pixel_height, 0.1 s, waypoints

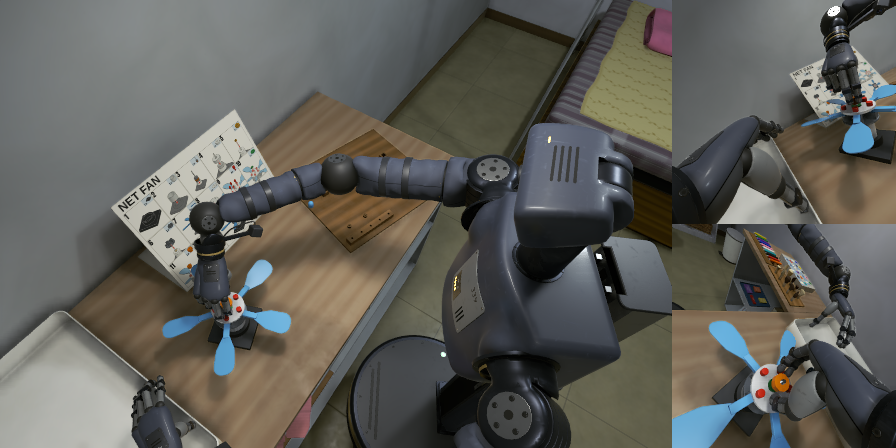R -219 932 412, 0 100 0, 8 0 -100, 34, tips 15 22 124, 24 71 125, 7 71 125, -10 40 66, -22 39 60. L -292 937 182, -10 82 56, 60 50 -62, 96, tips 15 12 123, 21 -106 124, 4 -106 125, -13 -107 122, -28 -104 102. Base. Camera 1088, 4 82 57, 100 -5 0

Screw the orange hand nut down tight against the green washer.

R225300156500500500488t500507499i500495500m500495500r500500500l500500499 L173403152499499500500 B500500500
